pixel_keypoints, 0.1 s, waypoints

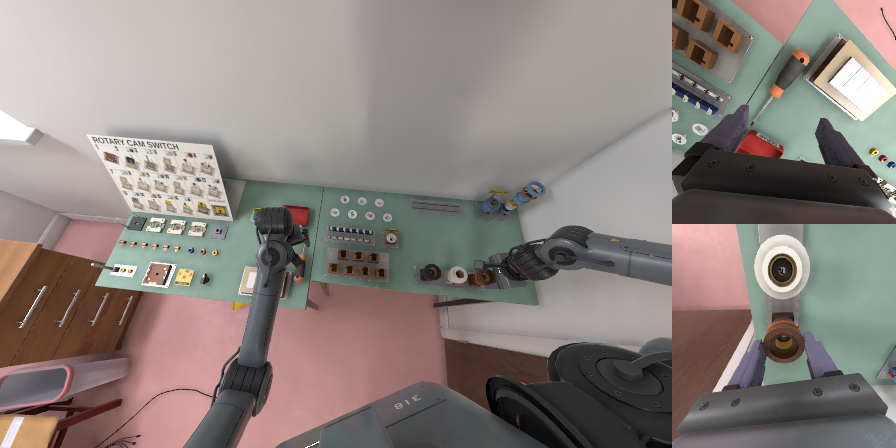R 491 169 721, 10 38 92, -6 -92 39, 54. L -144 76 723, 0 39 92, -94 31 -13, 94. Base. Camera 822, 0 -39 -92

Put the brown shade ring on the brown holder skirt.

R677566502653592505647562500 L447514499 B500500500
